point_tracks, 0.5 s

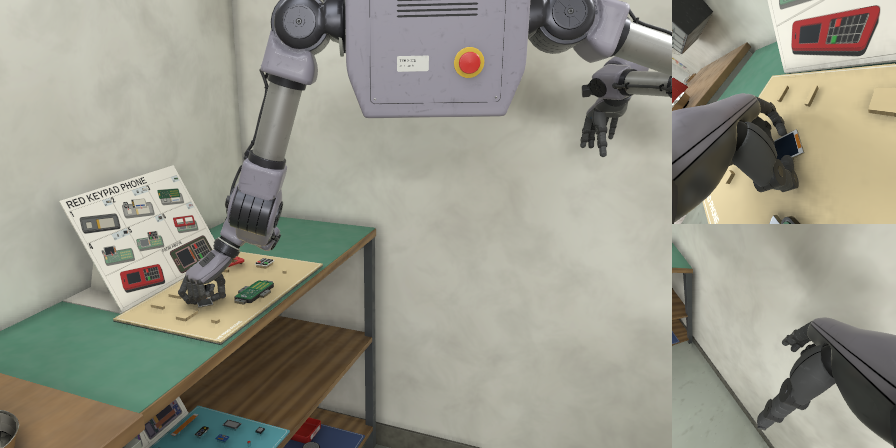R 638 -188 1569, 2 95 30, 6 -30 95, 96, tips 15 -12 123, 26 105 124, 5 106 125, -16 106 122, -40 102 103. L -319 194 1547, 2 95 30, 87 -16 46, 18, tips 16 -23 108, 23 -68 109, 5 -43 73, -11 -40 65, -27 -38 58. Base. Camera 648, -2 -95 -30
0: (599.1, 97.0, 1.534)
1: (602.2, 151.0, 1.514)
2: (586.6, 142.2, 1.625)
3: (0.015, -0.012, 0.123)
4: (0.026, 0.105, 0.124)
5: (0.005, 0.106, 0.125)
6: (-0.016, 0.106, 0.122)
7: (-0.040, 0.102, 0.103)
10: (199.3, 256.7, 1.511)
11: (210.9, 301.5, 1.555)
12: (195.9, 304.9, 1.538)
13: (0.016, -0.023, 0.108)
14: (0.023, -0.068, 0.109)
15: (0.005, -0.043, 0.073)
16: (-0.011, -0.040, 0.065)
17: (-0.027, -0.038, 0.058)
base: (0.000, 0.000, 0.000)

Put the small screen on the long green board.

0: (599.1, 97.0, 1.534)
1: (602.2, 150.9, 1.514)
2: (586.6, 142.2, 1.625)
10: (205.4, 247.6, 1.510)
11: (214.0, 293.6, 1.549)
12: (204.7, 295.1, 1.542)
13: (0.016, -0.027, 0.107)
14: (0.023, -0.064, 0.108)
15: (0.005, -0.043, 0.067)
16: (-0.011, -0.041, 0.059)
17: (-0.027, -0.038, 0.055)
